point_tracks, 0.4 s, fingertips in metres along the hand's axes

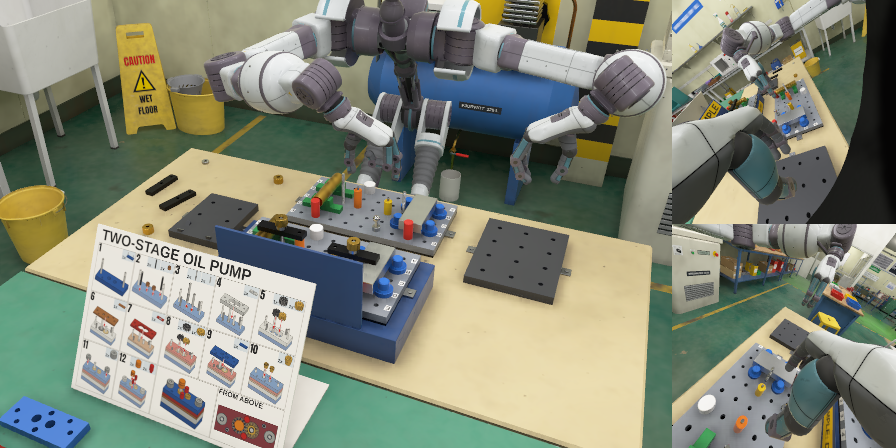R 87 -126 1495, 5 76 65, 95 17 -26, 57, tips 22 6 153, 22 112 155, 9 55 93. L 447 -108 1390, 1 83 56, 98 9 -16, 40, tips 21 -28 153, 33 -88 155, 9 -88 155. Base. Camera 877, -1 -83 -55
0: (371.5, 125.1, 1.417)
1: (356.4, 166.7, 1.505)
2: (388.0, 171.3, 1.485)
3 thumb: (0.022, 0.006, 0.153)
4 index: (0.022, 0.112, 0.155)
5 middle: (0.009, 0.055, 0.093)
10: (550.0, 122.6, 1.323)
11: (554.7, 174.3, 1.385)
12: (526.1, 172.2, 1.395)
13 thumb: (0.021, -0.028, 0.153)
14 index: (0.033, -0.088, 0.155)
15 middle: (0.009, -0.088, 0.155)
base: (0.000, 0.000, 0.000)

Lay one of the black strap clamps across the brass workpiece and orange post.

0: (324.6, 120.5, 1.438)
1: (316.6, 162.6, 1.523)
2: (338.4, 166.7, 1.505)
3 thumb: (0.024, 0.022, 0.136)
4 index: (0.022, 0.100, 0.147)
5 middle: (0.008, 0.054, 0.093)
10: (549.9, 122.8, 1.323)
11: (554.7, 174.5, 1.385)
12: (526.1, 172.4, 1.394)
13 thumb: (0.022, -0.027, 0.153)
